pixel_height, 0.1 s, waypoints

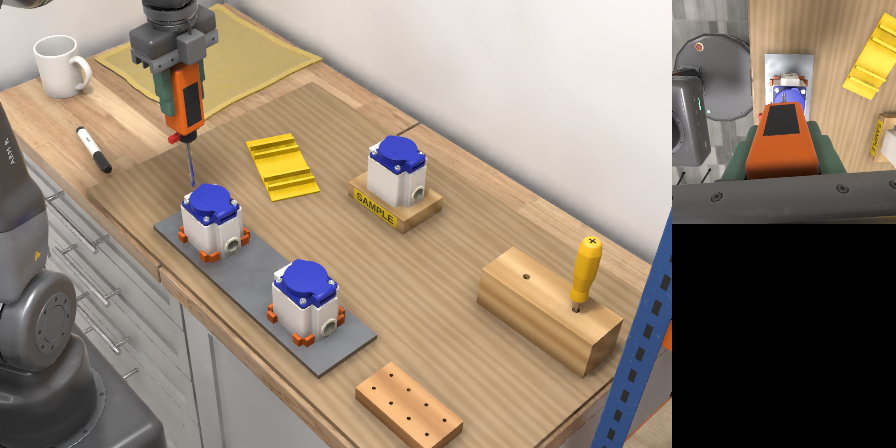R -206 715 1051, 0 100 0, 67 0 74, 42. Base. Camera 991, 1 67 74, 100 -1 0

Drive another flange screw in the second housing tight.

R202089275500511500490 B500500500
